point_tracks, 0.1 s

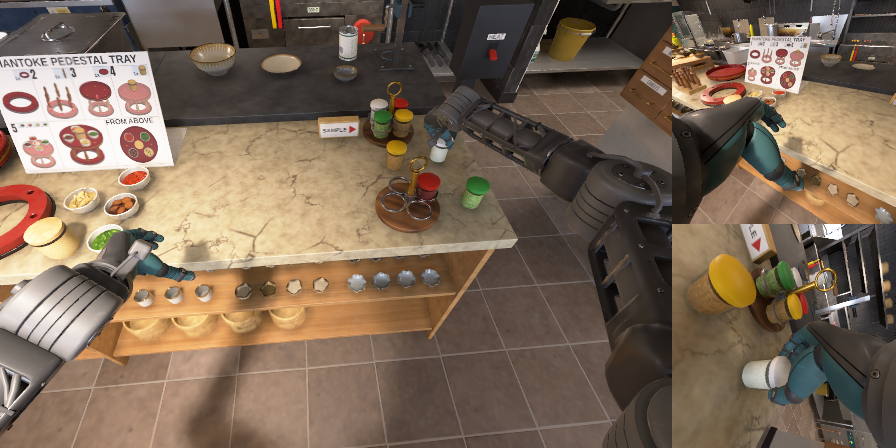R 305 -246 899, 47 36 81, -42 -71 56, 49, tips 16 13 124, 24 77 125, 6 77 125, -10 41 63. L -284 58 533, 30 20 93, 76 54 -36, 84, tips 15 3 125, 23 -96 125, 7 -96 125, -10 -40 66. Head -41 52. Camera 626, 0 -62 -78
0: (431.8, 110.9, 0.802)
1: (448.5, 144.6, 0.880)
2: (433.8, 131.2, 0.918)
3: (0.016, 0.013, 0.124)
4: (0.024, 0.077, 0.125)
5: (0.006, 0.077, 0.125)
6: (-0.010, 0.041, 0.063)
10: (97.7, 248.4, 0.421)
11: (186.8, 275.0, 0.514)
12: (152.0, 239.8, 0.551)
13: (0.015, 0.003, 0.125)
14: (0.023, -0.096, 0.125)
15: (0.007, -0.096, 0.125)
16: (-0.010, -0.040, 0.066)
head: (-0.719, 0.900)

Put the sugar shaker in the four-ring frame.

0: (431.3, 106.9, 0.790)
1: (446.9, 140.6, 0.870)
2: (435.8, 129.8, 0.901)
3: (0.016, 0.031, 0.122)
4: (0.023, 0.067, 0.124)
5: (0.006, 0.067, 0.123)
6: (-0.010, 0.041, 0.061)
10: (97.7, 248.3, 0.421)
11: (186.9, 275.0, 0.514)
12: (152.0, 239.7, 0.551)
